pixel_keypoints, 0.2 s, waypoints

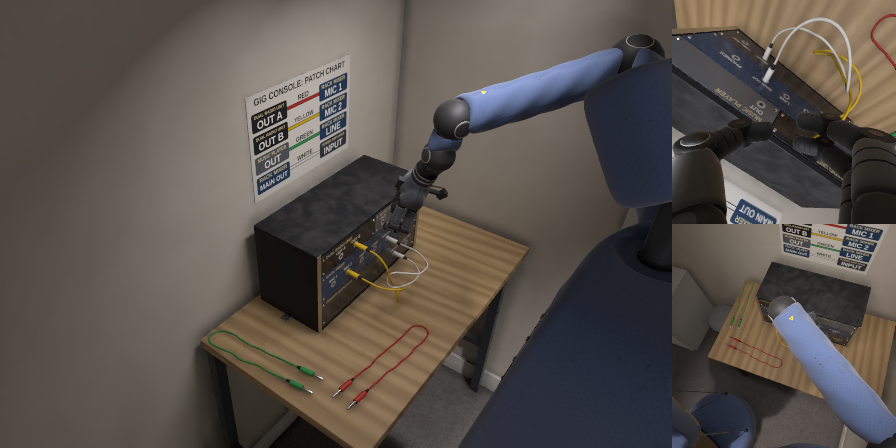R 152 -18 1446, -32 53 78, -14 79 -59, 25, tips 0 -24 159, 15 23 160, -15 22 160. Base. Camera 1861, 1 -82 -58

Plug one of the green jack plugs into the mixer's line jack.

R569454458544476459547495467t500500500i500500500m500501500 B500500500
